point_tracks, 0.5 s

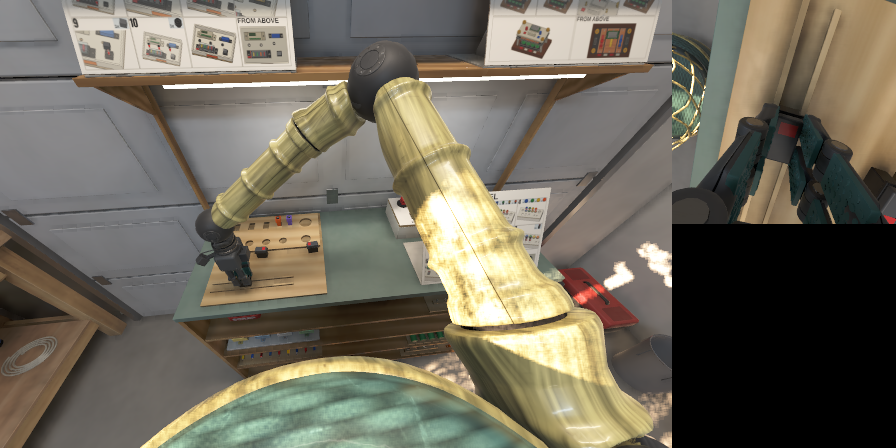R -301 169 719, 0 72 69, -11 -69 72, 21. Base. Head -10 44. Camera 1520, 0 -72 -69
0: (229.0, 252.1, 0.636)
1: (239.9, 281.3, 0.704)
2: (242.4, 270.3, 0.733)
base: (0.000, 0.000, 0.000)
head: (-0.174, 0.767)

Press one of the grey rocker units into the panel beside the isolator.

0: (243.8, 236.6, 0.631)
1: (253.0, 266.3, 0.703)
2: (255.4, 258.6, 0.725)
